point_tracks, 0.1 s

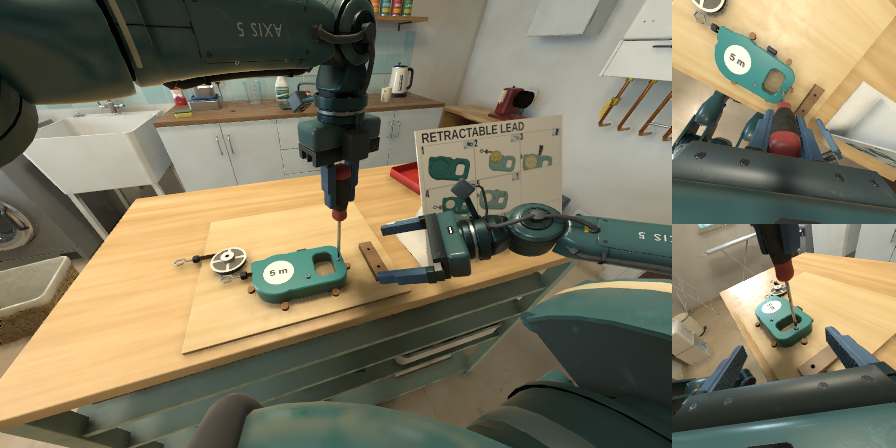R 91 48 402, -90 19 38, 20 -60 77, 110. L 6 -46 376, 0 79 62, 82 -35 45, 29. Base. Camera 395, 0 -78 -62
0: (460.6, 239.2, 0.356)
1: (384.7, 278.8, 0.352)
2: (386.6, 227.6, 0.452)
10: (339.7, 118.8, 0.302)
11: (350.3, 191.3, 0.387)
12: (326.7, 200.0, 0.365)
base: (0.000, 0.000, 0.000)

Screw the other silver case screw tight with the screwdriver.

0: (460.5, 239.1, 0.356)
1: (384.6, 278.7, 0.352)
2: (386.6, 227.6, 0.452)
10: (340.2, 118.5, 0.303)
11: (341.7, 192.3, 0.384)
12: (336.2, 197.9, 0.370)
